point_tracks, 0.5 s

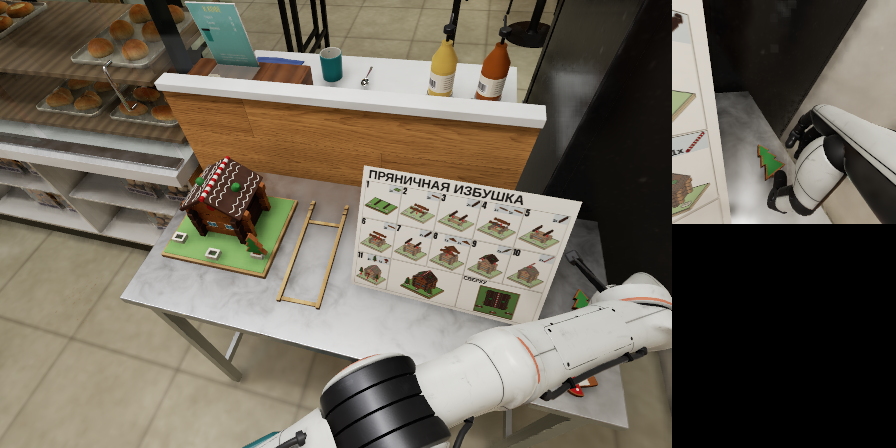R 541 175 782, 3 42 90, 92 -36 14, 28, tips 23 32 154, 23 101 157, 9 62 105, -14 57 94, -30 56 85. Base. Camera 837, -9 -60 -80
0: (635.1, 292.1, 0.673)
1: (585.4, 311.5, 0.779)
2: (604.4, 302.6, 0.785)
3: (0.023, 0.032, 0.154)
4: (0.023, 0.101, 0.157)
5: (0.009, 0.062, 0.105)
6: (-0.014, 0.057, 0.094)
7: (-0.030, 0.056, 0.085)
base: (0.000, 0.000, 0.000)

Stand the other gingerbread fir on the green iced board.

0: (627.7, 303.1, 0.705)
1: (581.3, 320.0, 0.810)
2: (599.9, 311.4, 0.816)
3: (0.022, 0.032, 0.154)
6: (-0.014, 0.057, 0.093)
7: (-0.030, 0.056, 0.084)
